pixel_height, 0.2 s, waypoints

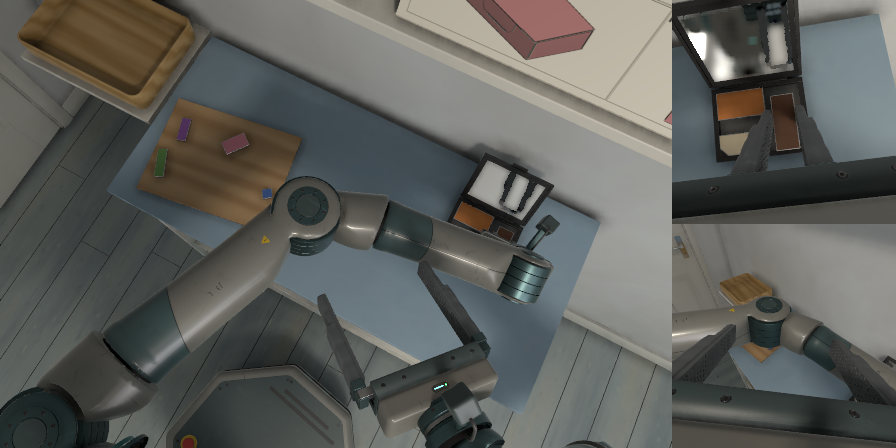R 52 634 86, -37 45 81, 93 17 33, 128. L 336 992 229, 21 89 40, 88 0 -47, 31. Base. Camera 1045, 0 97 26, 100 0 0

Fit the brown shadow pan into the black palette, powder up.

R376289411 L505245043500500499490 B500500500
